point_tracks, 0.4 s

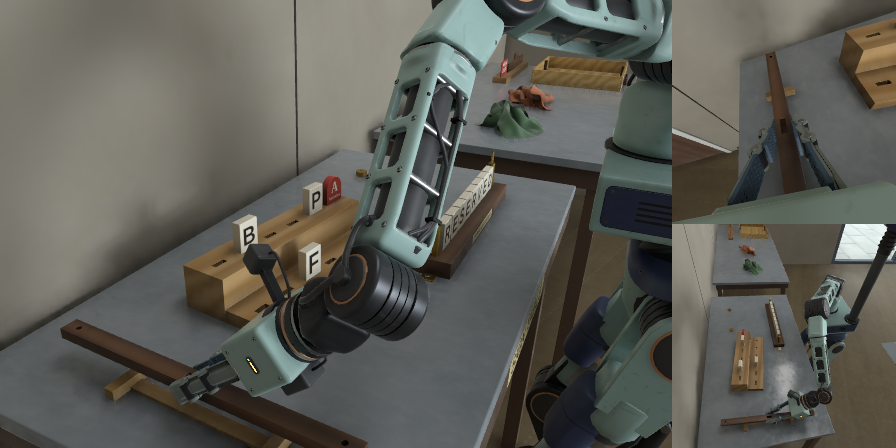R -156 176 669, -68 42 60, 49 -35 80, 25. Base. Camera 1292, 1 -91 -41
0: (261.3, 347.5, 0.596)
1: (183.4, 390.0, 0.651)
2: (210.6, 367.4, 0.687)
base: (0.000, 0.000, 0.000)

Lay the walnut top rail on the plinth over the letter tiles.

0: (263.0, 272.8, 0.570)
1: (195.7, 313.5, 0.643)
2: (209.8, 305.4, 0.658)
